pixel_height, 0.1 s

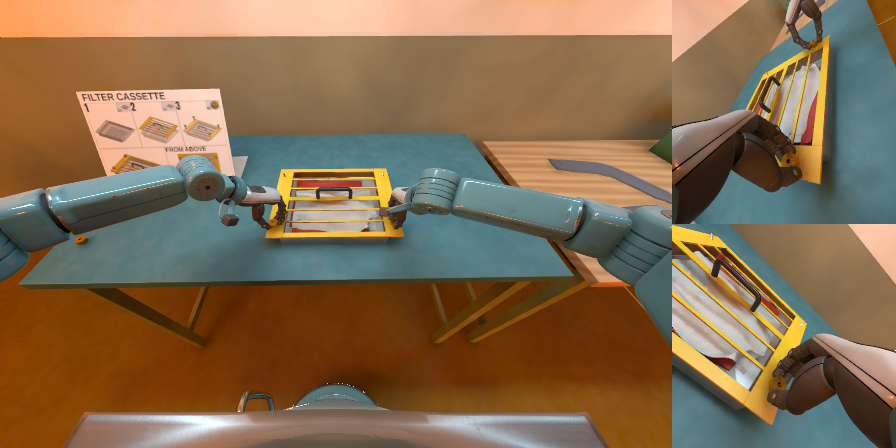R 163 464 404, 0 100 0, 1 0 100, 17, tips 15 29 124, 25 60 125, 7 62 125. L -172 465 400, -1 100 0, -73 -1 -68, 16, tips 17 -28 124, 25 -59 125, 6 -60 125. Base. Head 0 50. Camera 522, 0 77 64, 100 0 0

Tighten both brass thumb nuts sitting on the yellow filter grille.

R395219057500539500485t501515496i498493497m499492497 L272221056500539500485t498483495i498510497m500510496 B500500500 E499500
